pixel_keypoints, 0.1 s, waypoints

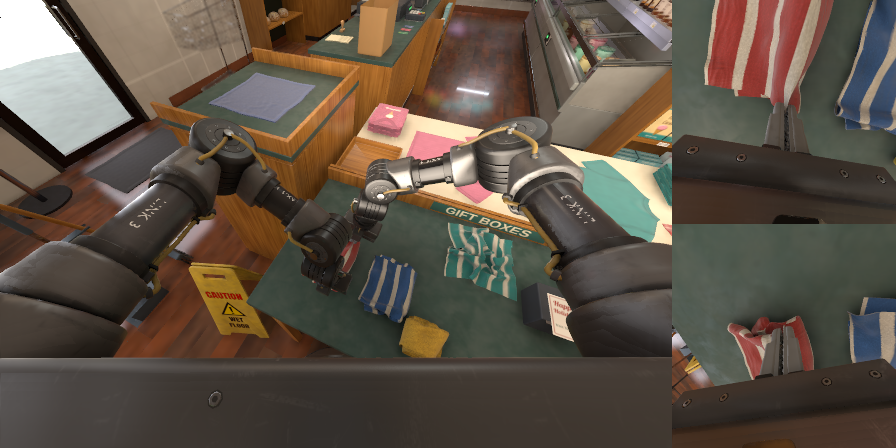R 62 51 752, -14 48 87, 89 44 -10, 2. L -9 176 664, 9 42 90, 91 34 -24, 2. Base. Head 0 54. Camera 1502, 0 -58 -81

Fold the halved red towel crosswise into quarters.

R529505525520529521523530522 L498584529503596526499594522 E500500
